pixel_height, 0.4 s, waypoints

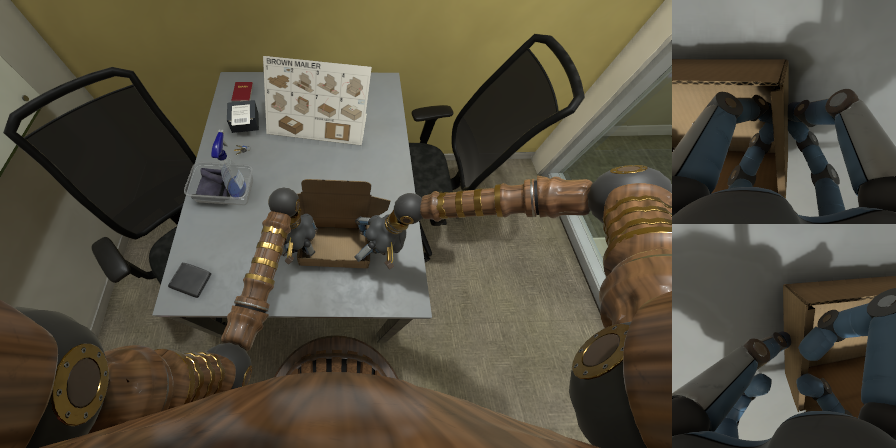R 122 963 413, -25 97 2, -64 -18 75, 15, tips 0 0 179, 34 0 132, 0 35 132, -34 0 133. L -122 975 428, 6 100 0, -75 4 -67, 10, tips 0 16 172, 14 -3 170, 3 -14 170, -12 4 171. Base. Head 1 62. Camera 1005, 0 89 47, 100 0 0

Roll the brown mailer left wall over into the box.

R371248036499500499502t500501499i502500503m498502505r501500500 L300244031500500499490t500482486i486513491m489514491r528491477 B500500500 E500500
